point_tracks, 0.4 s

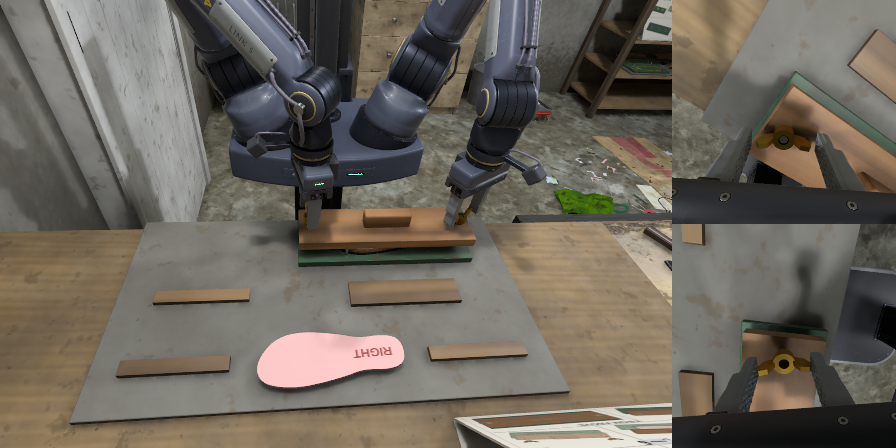R -49 -23 712, -7 72 69, -28 -68 68, 51. L 245 -22 746, -7 72 69, -82 35 -45, 62. Base. Camera 578, 6 -72 -69
0: (310.2, 155.5, 0.630)
1: (313.0, 223.3, 0.688)
2: (303.9, 198.2, 0.736)
10: (482.7, 159.7, 0.663)
11: (447.3, 218.7, 0.728)
12: (475.8, 204.3, 0.764)
base: (0.000, 0.000, 0.000)

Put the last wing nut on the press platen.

0: (310.4, 158.7, 0.634)
1: (312.0, 223.6, 0.696)
2: (305.0, 202.6, 0.737)
10: (482.6, 159.6, 0.663)
11: (447.2, 218.7, 0.728)
12: (475.8, 204.3, 0.764)
